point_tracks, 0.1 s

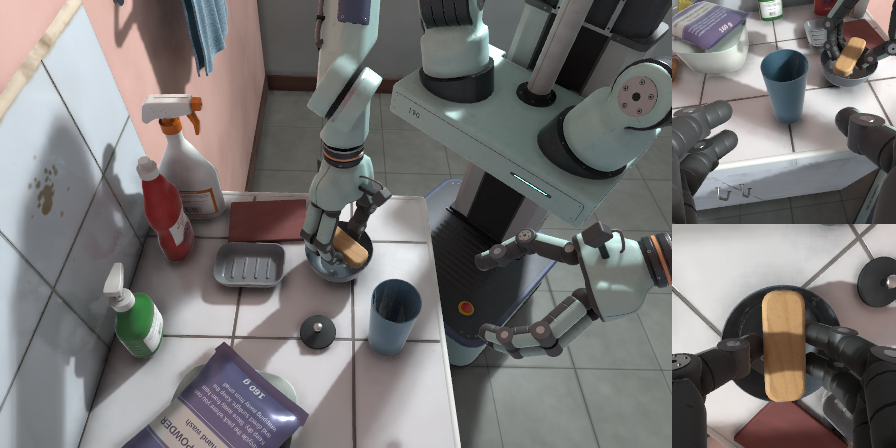R 10 31 789, 0 73 68, -70 48 -52, 32, tips 0 -28 176, 15 25 178, -15 27 178. L 212 97 613, -82 29 49, 10 -78 62, 92, tips 0 58 177, 15 -56 178, -15 -56 178. Camera 1523, 3 -61 -79
0: (341.7, 186.5, 0.708)
1: (350.9, 233.8, 0.803)
2: (330.1, 248.9, 0.776)
3: (0.000, -0.028, 0.176)
4: (0.015, 0.025, 0.178)
5: (-0.015, 0.027, 0.178)
10: (591.6, 274.3, 0.553)
11: (488.8, 261.1, 0.647)
12: (498.8, 334.6, 0.578)
13: (0.000, 0.058, 0.177)
14: (0.015, -0.056, 0.178)
15: (-0.015, -0.056, 0.178)

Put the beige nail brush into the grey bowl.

0: (341.3, 191.8, 0.718)
1: (347.6, 240.1, 0.809)
2: (333.0, 250.8, 0.790)
3: (0.000, -0.019, 0.173)
4: (0.015, 0.019, 0.176)
5: (-0.015, 0.018, 0.176)
10: (591.7, 274.2, 0.553)
11: (488.8, 260.9, 0.647)
12: (498.8, 334.5, 0.578)
13: (0.000, 0.059, 0.177)
